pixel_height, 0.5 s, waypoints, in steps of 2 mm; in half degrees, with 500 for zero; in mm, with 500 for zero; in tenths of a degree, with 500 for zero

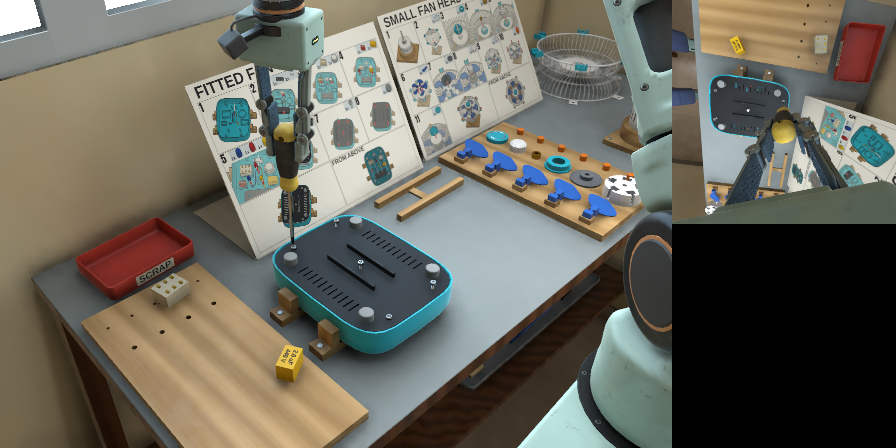R -73 441 792, 0 100 1, -92 0 40, 31. Base. Camera 1469, -1 59 81, 100 1 0

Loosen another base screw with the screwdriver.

R287141514500631501491 B500500500
